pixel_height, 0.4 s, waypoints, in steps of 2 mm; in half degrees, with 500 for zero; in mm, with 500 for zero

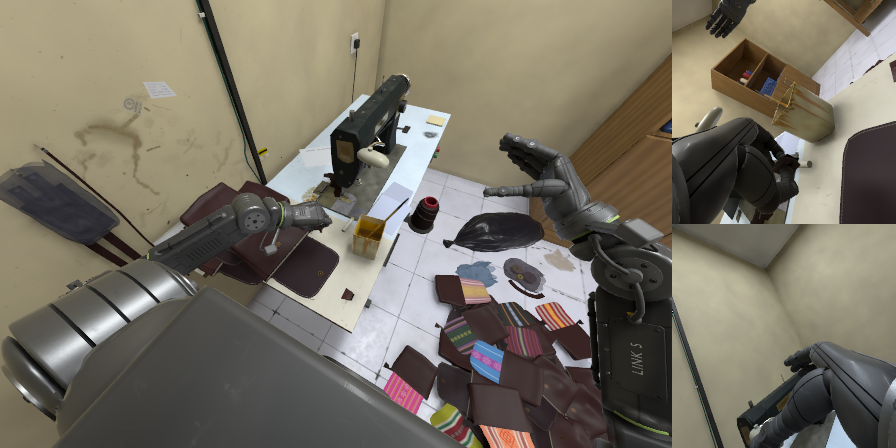R 263 227 292, -85 13 51, 42 -43 80, 81, tips 13 -10 103, 18 89 104, 3 90 105, -11 90 102, -24 88 86. L -40 491 367, 26 90 35, -94 32 -13, 0, tips 15 -31 90, 16 -44 91, 6 -36 61, -8 -34 55, -17 -33 50. Camera 1330, 0 79 61, 100 0 0

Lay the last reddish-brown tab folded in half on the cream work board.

R499165551 L339283400507553486500t500499500i500501500m500500499r500500499l500500500
